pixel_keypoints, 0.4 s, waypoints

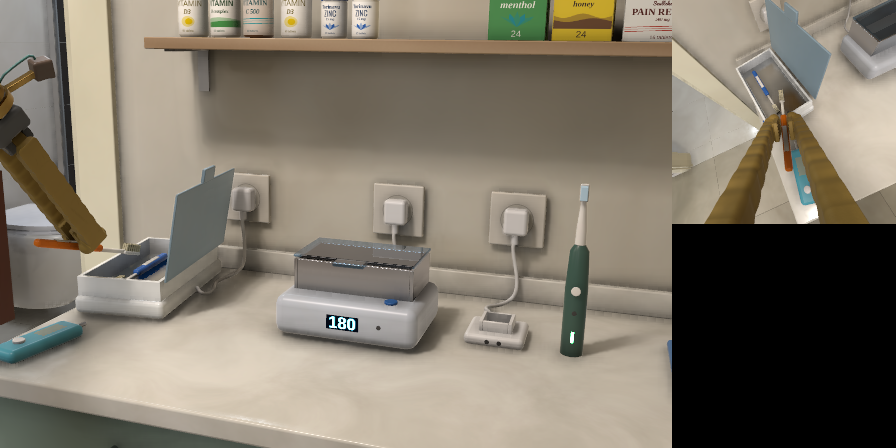R -350 11 1073, 28 65 70, 80 24 -54, 11. Camera 399, 1 -97 -23

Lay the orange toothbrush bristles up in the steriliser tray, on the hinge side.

R284463592309515599321516611
